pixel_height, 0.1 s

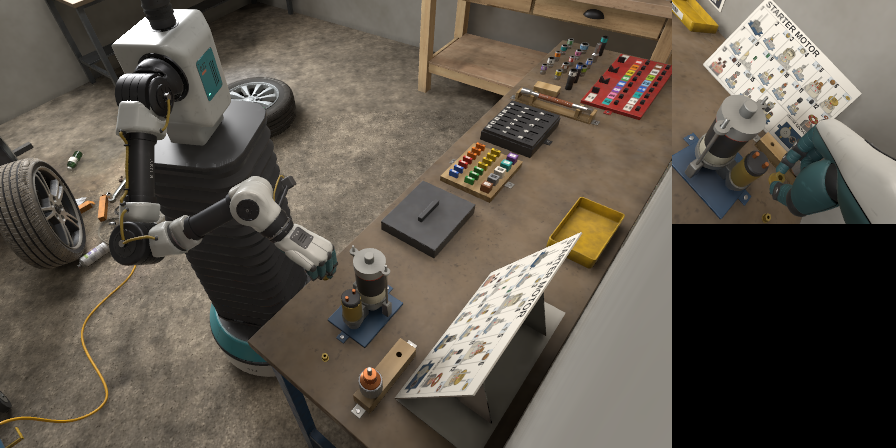R -100 767 570, 11 99 -6, 90 -13 -43, 1, tips 15 35 124, 16 58 125, 6 45 63, -10 43 56, -22 42 51. Base. Camera 970, -7 73 68, 100 10 0

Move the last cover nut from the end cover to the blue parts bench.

R314284163500531500499t502513496i502487495m500500500r500500500l501499501 B500500500
